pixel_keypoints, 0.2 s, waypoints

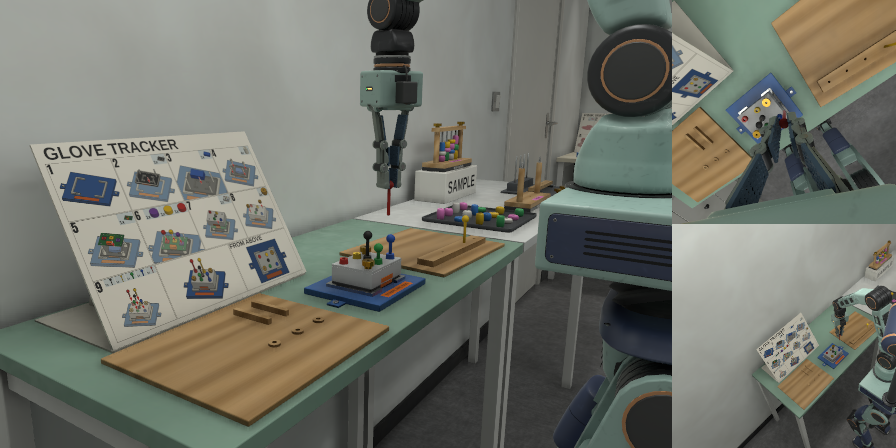R 95 -85 1008, 0 97 23, 83 -12 54, 14. Base. Camera 1147, 1 -98 -22

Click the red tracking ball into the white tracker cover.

R514336441507444444520443441 B500501500
